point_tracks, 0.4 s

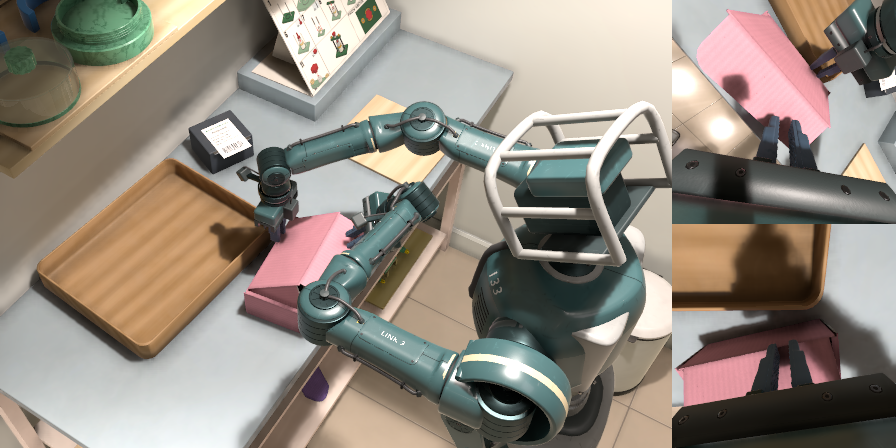R -125 18 1718, -2 63 78, 40 -71 58, 14. L 35 31 1608, -55 34 76, -10 -93 34, 14. Base. Camera 2290, 1 -63 -77
0: (274.7, 195.1, 1.625)
1: (273.5, 237.1, 1.709)
2: (280.5, 225.8, 1.728)
10: (388.0, 217.8, 1.517)
11: (351.3, 230.2, 1.614)
12: (353.1, 246.0, 1.603)
base: (0.000, 0.000, 0.000)

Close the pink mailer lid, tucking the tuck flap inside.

0: (275.3, 197.6, 1.630)
1: (274.5, 239.4, 1.714)
2: (281.6, 228.0, 1.734)
10: (358.0, 219.1, 1.517)
11: (321.8, 230.1, 1.613)
12: (322.1, 245.9, 1.600)
